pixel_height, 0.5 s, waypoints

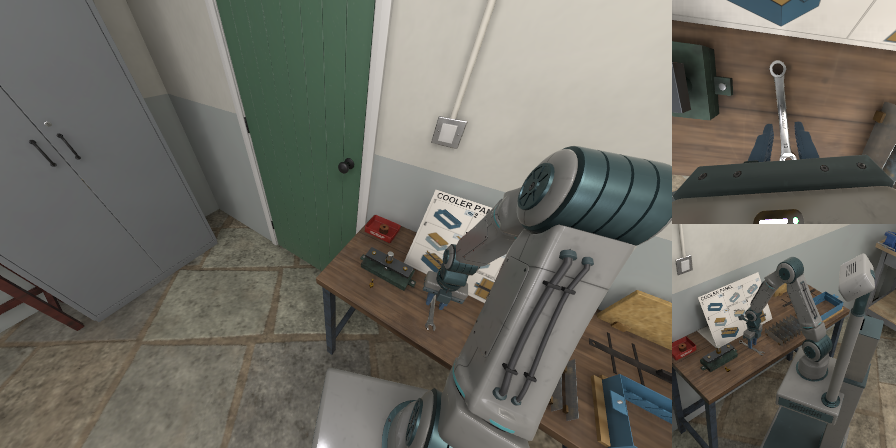R 321 679 363, -1 100 0, 91 0 -40, 30. Base. Camera 710, 0 67 74, 100 0 0

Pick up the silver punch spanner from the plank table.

R432305014500500500500
